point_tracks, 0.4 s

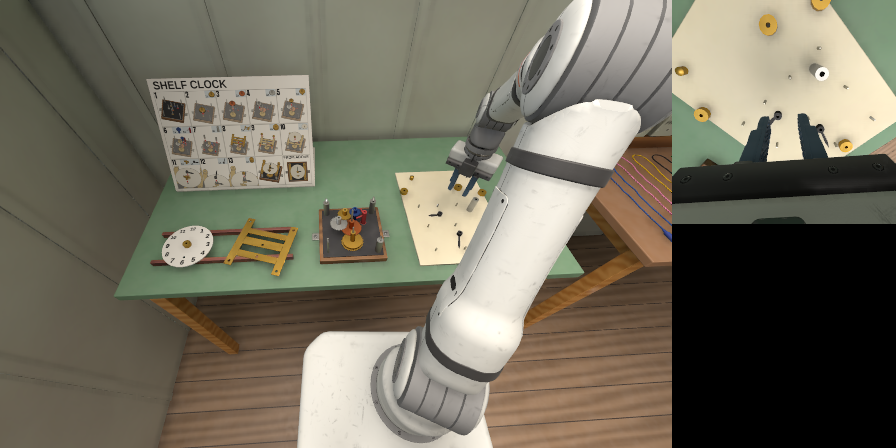R 338 -98 737, 0 61 79, 80 48 -36, 30. Camera 625, 0 -60 -80
0: (476.5, 151.3, 0.642)
1: (449.3, 183.3, 0.746)
2: (467.1, 191.2, 0.728)

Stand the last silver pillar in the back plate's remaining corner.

0: (499.8, 155.7, 0.657)
1: (470.0, 186.4, 0.762)
2: (487.9, 194.2, 0.744)
